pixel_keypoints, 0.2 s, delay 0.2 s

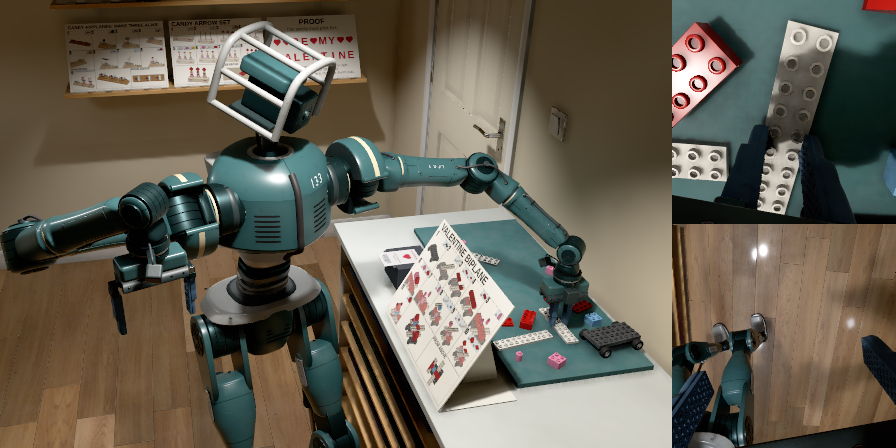R -305 156 1252, -1 89 46, -85 23 -47, 110. L 582 251 1920, -1 89 46, 98 -9 19, 25. Base. Camera 1136, 1 -89 -46

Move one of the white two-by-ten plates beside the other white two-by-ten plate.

R314544500 L727583500731640501710644499 B500500500
